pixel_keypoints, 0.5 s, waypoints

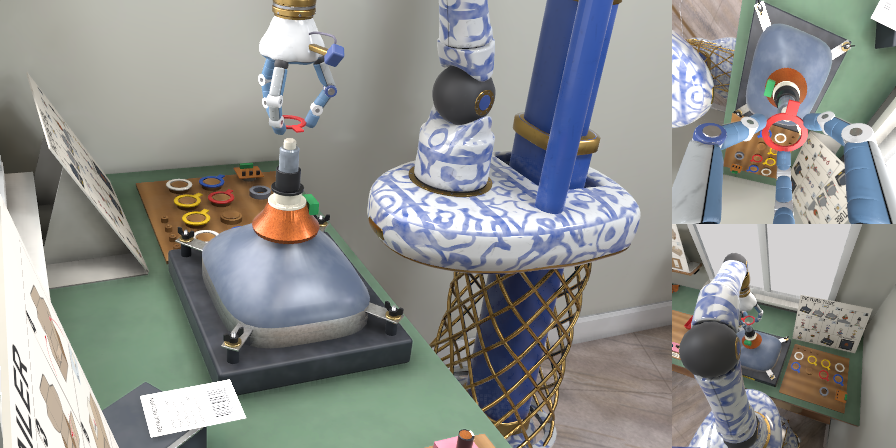R -68 -154 1128, -7 89 46, -98 3 -21, 48, tips 0 -31 147, 28 17 146, -28 16 147. Base. Camera 711, 8 -89 -46

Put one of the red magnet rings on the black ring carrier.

R458240497472362494435360501t500505499i495496499m506497498 B500500500
